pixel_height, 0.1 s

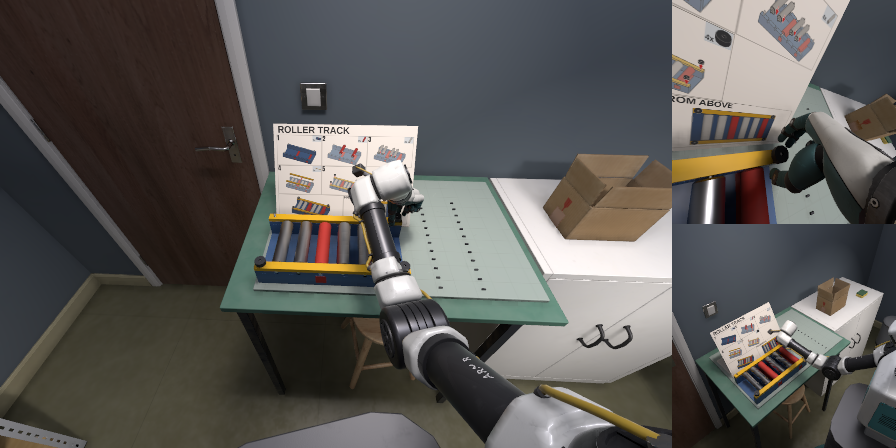R 174 557 589, 0 100 0, 61 -1 79, 41, tips 14 19 124, 24 75 125, 6 75 125, -10 41 63, -22 40 57. Base. Camera 653, 0 71 71, 100 0 0

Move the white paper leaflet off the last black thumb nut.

R398209118499499499499t500500500i500500500m500500500r500500502l500500502 B500500500
